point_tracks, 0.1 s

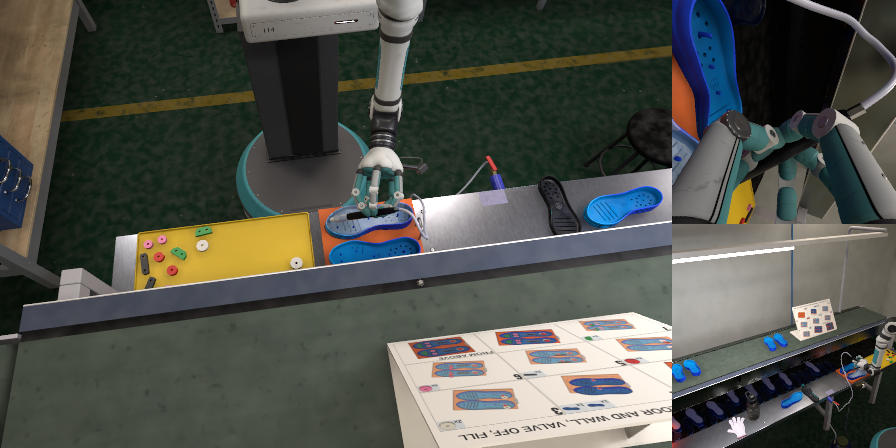R 92 -26 1008, -10 98 -15, -75 -18 -64, 16, tips 0 -10 139, 11 -9 141, 8 17 143, -8 17 143, -11 -10 141. Base. Camera 1035, 0 -43 -90
0: (379.9, 161.2, 1.026)
1: (380.7, 213.2, 1.019)
2: (369.9, 210.2, 0.996)
3: (0.000, -0.010, 0.139)
4: (0.011, -0.009, 0.141)
5: (0.008, 0.017, 0.143)
6: (-0.008, 0.017, 0.143)
7: (-0.011, -0.010, 0.141)
base: (0.000, 0.000, 0.000)

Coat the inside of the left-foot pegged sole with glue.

0: (375.7, 164.6, 1.033)
1: (374.4, 215.6, 1.022)
2: (368.2, 214.0, 1.008)
3: (0.000, -0.002, 0.134)
4: (0.001, 0.017, 0.127)
5: (0.005, -0.015, 0.122)
6: (-0.009, -0.016, 0.123)
7: (0.000, 0.009, 0.131)
